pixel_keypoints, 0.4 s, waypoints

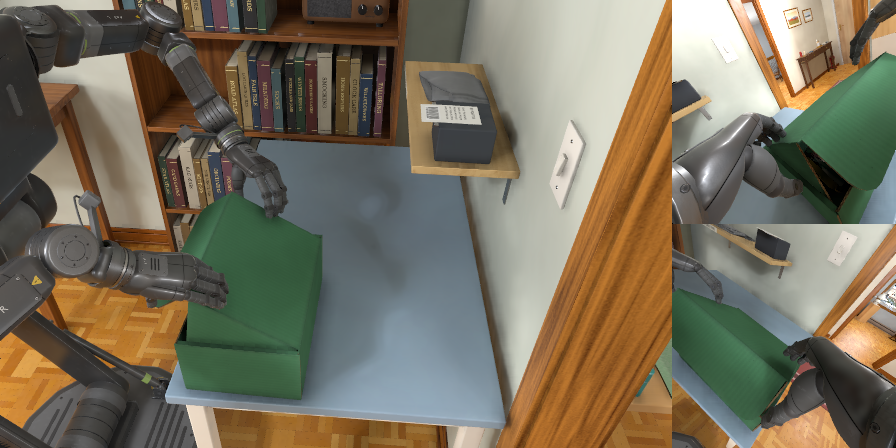R -242 113 866, 5 57 82, 97 -21 8, 96, tips 15 -8 124, 21 102 125, 4 102 125, -13 102 122, -28 101 103. L -166 -29 1118, 9 97 23, -78 -7 62, 71, tips 15 -4 125, 21 -90 126, 4 -90 126, -13 -90 122, -28 -91 109. Base. Camera 1623, 1 -78 -62

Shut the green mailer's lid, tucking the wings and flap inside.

R339508555327580546392562543t500500500i500500500m500500500r500500500l500500501 L413392501406476499434479503t500500500i499503499m500501500r500500500l500499500 B500500500
